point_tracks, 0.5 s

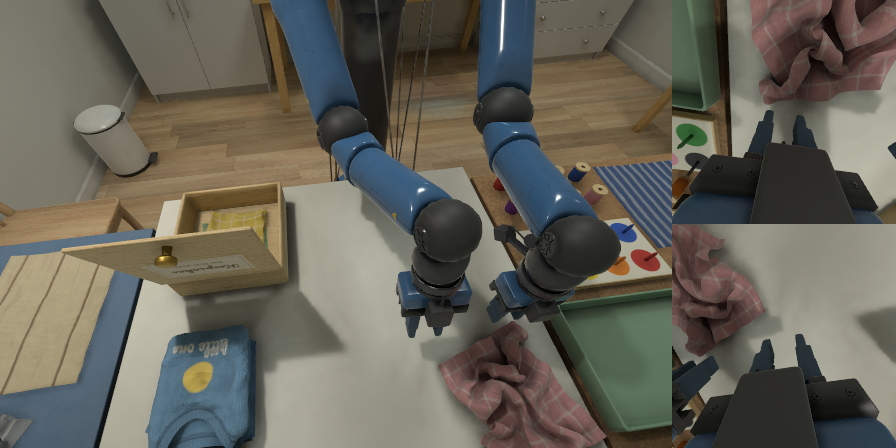R 147 171 521, 7 73 68, -100 8 1, 33. L 305 158 560, 3 59 81, -99 12 -5, 30. Base. Camera 609, -4 -58 -81
0: (433.3, 281.6, 0.440)
1: (438.4, 323.5, 0.521)
2: (407.0, 325.9, 0.521)
10: (536.3, 281.6, 0.463)
11: (490.3, 312.4, 0.559)
12: (517.2, 308.6, 0.561)
base: (0.000, 0.000, 0.000)

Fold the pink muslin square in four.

0: (433.2, 281.8, 0.440)
1: (438.2, 323.7, 0.521)
2: (406.8, 326.1, 0.521)
10: (537.6, 280.4, 0.461)
11: (491.1, 311.2, 0.557)
12: (518.0, 307.4, 0.560)
